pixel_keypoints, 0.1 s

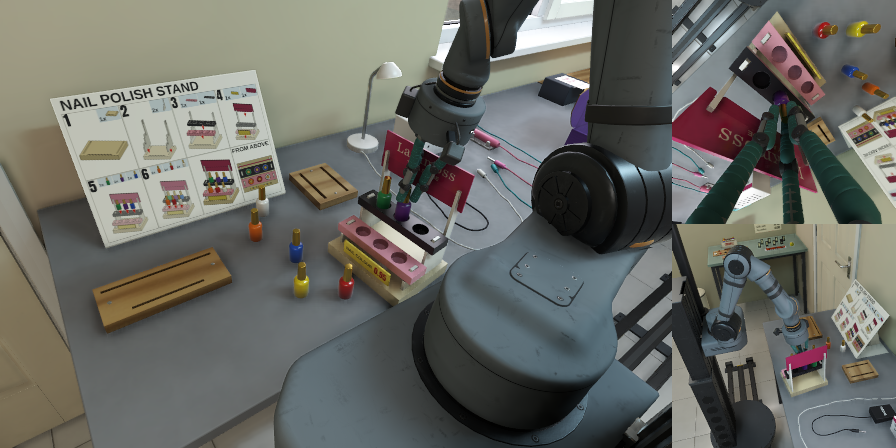R 129 -57 737, -21 66 72, -74 38 -56, 15. Base. Camera 582, 8 -77 -64

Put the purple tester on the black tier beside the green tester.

R595375505574451502565458507 B500500500
